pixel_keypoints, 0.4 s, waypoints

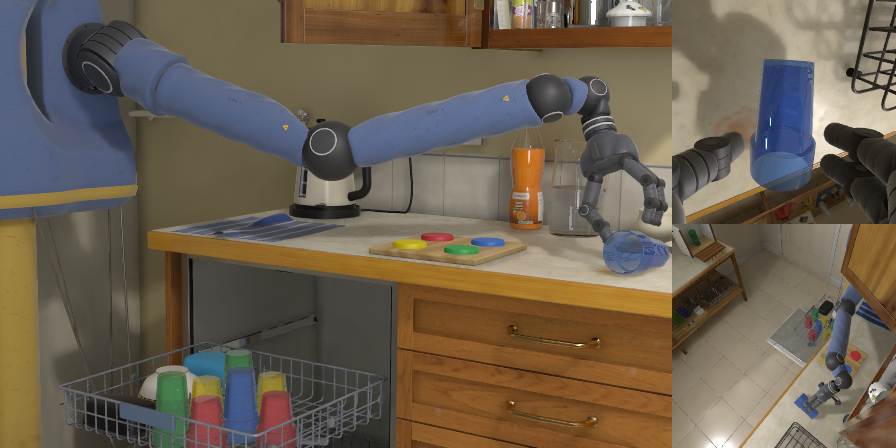R 530 -1 1912, 19 92 -35, 70 -37 -61, 68, tips 0 -46 177, 15 45 178, -15 45 178. Base. Camera 694, 1 -99 -14

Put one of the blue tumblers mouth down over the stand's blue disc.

R779441497775544498820517496t500500500i500500500m500500500 B500500500
